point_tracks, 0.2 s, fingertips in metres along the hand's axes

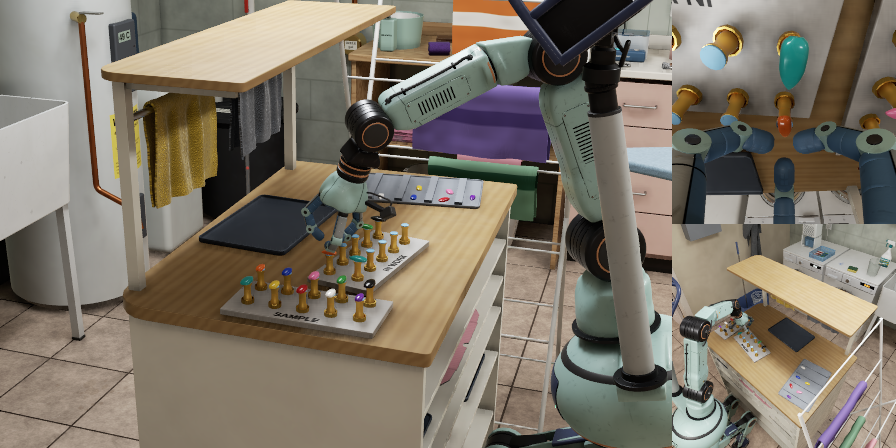R -17 37 1791, -30 84 46, -78 6 -62, 19, tips 0 -18 133, 15 9 133, -15 9 132. Base. Camera 1600, 0 -93 -36
0: (345.5, 188.2, 1.736)
1: (334.3, 241.8, 1.803)
2: (317.8, 243.3, 1.778)
3 thumb: (0.000, -0.018, 0.133)
4 index: (0.015, 0.009, 0.133)
5 middle: (-0.015, 0.009, 0.132)
base: (0.000, 0.000, 0.000)

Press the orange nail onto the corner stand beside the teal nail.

0: (345.9, 191.8, 1.738)
1: (334.2, 245.3, 1.805)
2: (318.2, 247.1, 1.780)
